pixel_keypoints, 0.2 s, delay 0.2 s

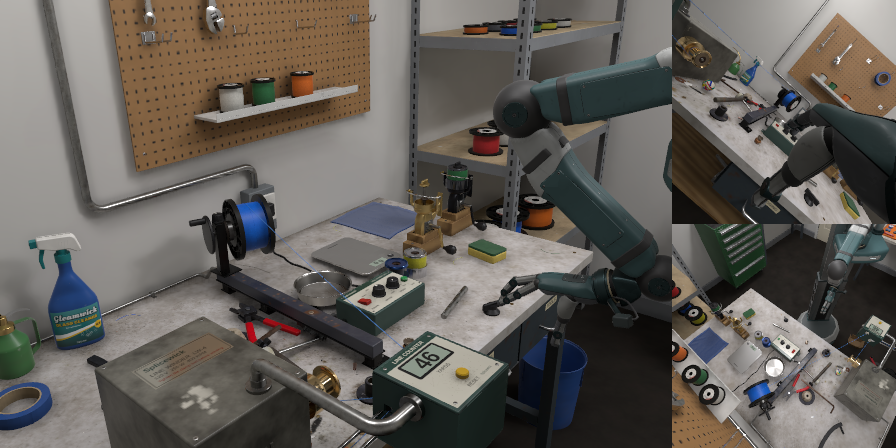R 360 178 1109, -39 75 54, -74 -61 30, 96, tips 15 -12 123, 21 106 124, 4 106 125. Base. Camera 1546, -3 -93 -37

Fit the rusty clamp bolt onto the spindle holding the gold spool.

R717569509703662511660612506t500512501i500486501m500488500
